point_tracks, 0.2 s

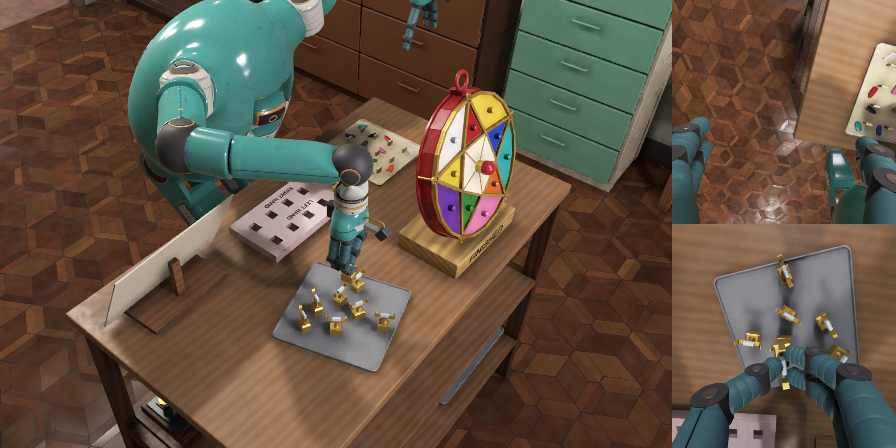R 24 73 1316, -1 73 68, -53 57 -62, 0, tips 0 -9 145, 12 8 146, -12 8 147. L 218 -501 1823, -1 73 68, -50 59 -64, 126, tips 0 75 145, 12 -74 147, -12 -74 147. Base. Camera 1090, 2 -73 -68
0: (349.2, 214.7, 1.234)
1: (350.2, 258.3, 1.323)
2: (344.7, 264.7, 1.310)
3: (0.000, -0.009, 0.145)
4: (0.012, 0.008, 0.146)
5: (-0.012, 0.008, 0.147)
10: (422.4, -11.6, 1.741)
11: (405.9, 44.1, 1.776)
12: (429.4, 21.3, 1.870)
13: (0.000, 0.075, 0.145)
14: (0.012, -0.074, 0.147)
15: (-0.012, -0.074, 0.147)
base: (0.000, 0.000, 0.000)

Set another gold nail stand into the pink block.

0: (343.5, 193.0, 1.276)
1: (344.7, 236.3, 1.364)
2: (339.1, 242.2, 1.352)
3: (0.000, -0.001, 0.142)
4: (0.012, 0.002, 0.144)
5: (-0.012, 0.001, 0.144)
10: (422.3, -11.4, 1.742)
11: (405.8, 44.3, 1.777)
12: (429.4, 21.4, 1.870)
